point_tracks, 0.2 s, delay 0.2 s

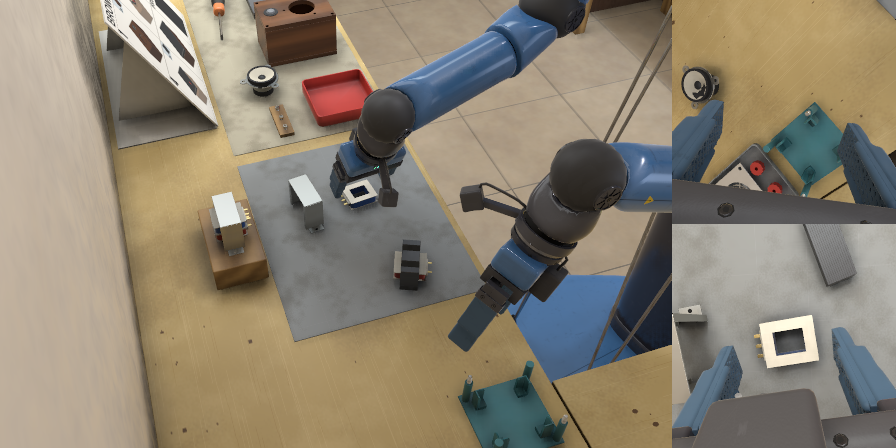R 40 -73 1231, -15 35 93, 91 -32 26, 76. L 175 113 880, -38 73 57, 56 -32 77, 94. Camera 908, -2 -68 -73
0: (372.7, 147.8, 1.120)
1: (332.6, 188.1, 1.219)
2: (384.4, 170.9, 1.244)
10: (533.3, 245.8, 0.811)
11: (498.6, 297.9, 0.924)
12: (460.2, 337.5, 0.836)

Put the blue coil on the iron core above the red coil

0: (371.6, 152.4, 1.129)
1: (331.9, 192.1, 1.227)
2: (383.3, 174.9, 1.252)
10: (533.2, 245.8, 0.811)
11: (498.5, 297.9, 0.924)
12: (460.1, 337.5, 0.836)
